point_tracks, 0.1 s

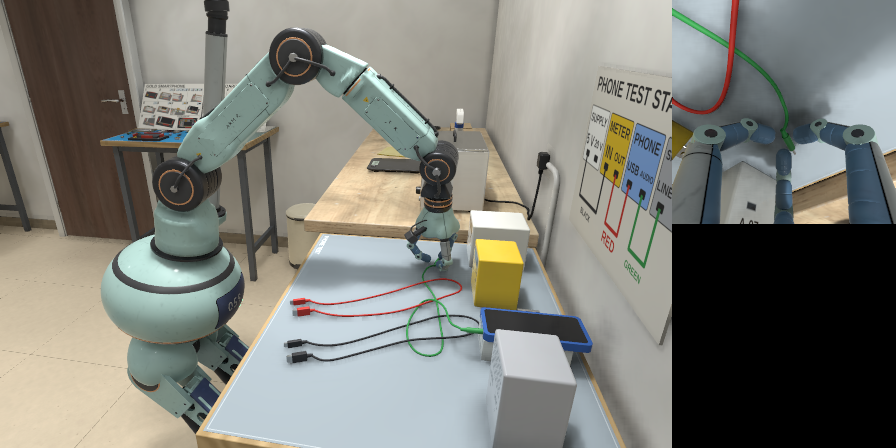R 233 89 1033, 9 85 52, -20 -50 84, 23, tips 0 -19 132, 17 10 133, -17 10 133. Base. Camera 489, -2 -93 -38
0: (436.6, 217.0, 0.971)
1: (438.9, 266.5, 1.015)
2: (431.7, 256.0, 1.052)
3: (0.000, -0.019, 0.132)
4: (0.017, 0.010, 0.133)
5: (-0.017, 0.010, 0.133)
base: (0.000, 0.000, 0.000)

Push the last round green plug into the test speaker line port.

0: (436.3, 218.0, 0.974)
1: (438.6, 267.5, 1.017)
2: (432.6, 256.9, 1.054)
3: (0.000, -0.020, 0.133)
4: (0.017, 0.010, 0.132)
5: (-0.017, 0.009, 0.133)
